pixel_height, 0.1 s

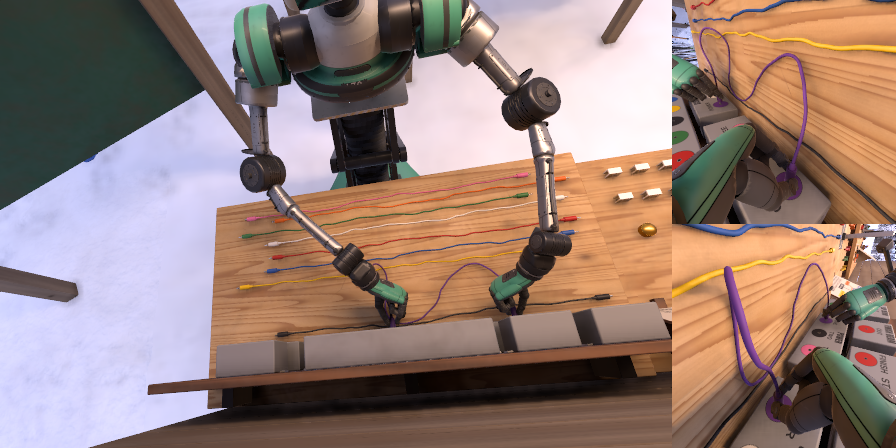R -25 971 94, -2 62 -78, 97 19 13, 3, tips 15 34 124, 16 58 126, 6 45 64, -10 43 57, -21 41 51. L 275 974 111, 23 68 -69, 93 -37 -6, 3, tips 17 -32 124, 18 -56 126, 6 -45 63, -10 -43 56, -22 -42 51. Base. Camera 1021, -17 92 36, 98 18 0

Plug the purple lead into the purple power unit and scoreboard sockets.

R392320049498501500497t502519493i503481492m500500500r500500500l500500500 L512312048501502499497t504462481i506538477m500499500r500501500l500500501 B500500500
